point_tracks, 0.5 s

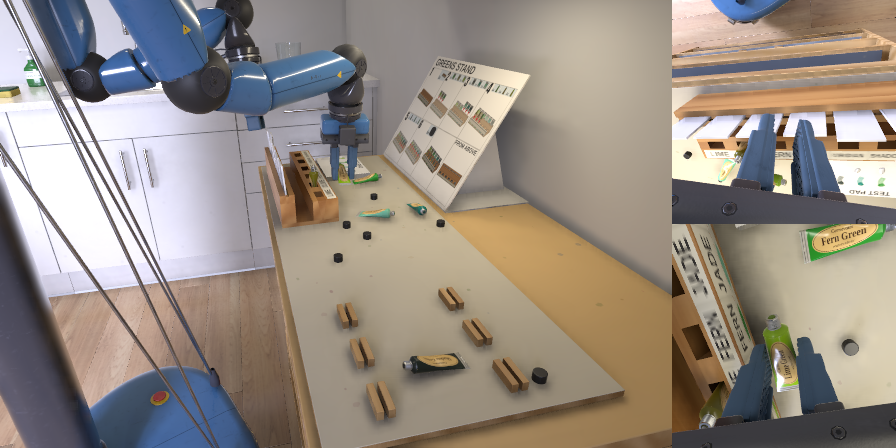R 15 -112 974, -3 86 51, 99 -4 12, 25. L -171 -214 966, 14 95 28, 11 -29 95, 19. Base. Camera 387, -3 -90 -43
0: (343.9, 116.9, 0.912)
1: (331.5, 171.4, 0.971)
2: (352.1, 170.8, 0.976)
10: (243.9, 64.5, 0.932)
11: (257.6, 122.4, 0.984)
12: (252.6, 123.9, 0.947)
base: (0.000, 0.000, 0.000)

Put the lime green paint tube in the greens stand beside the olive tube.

0: (339.0, 65.5, 0.874)
1: (315.0, 114.1, 0.956)
2: (332.5, 112.7, 0.975)
10: (269.2, 32.5, 1.003)
11: (294.2, 81.9, 1.010)
12: (280.5, 82.1, 0.984)
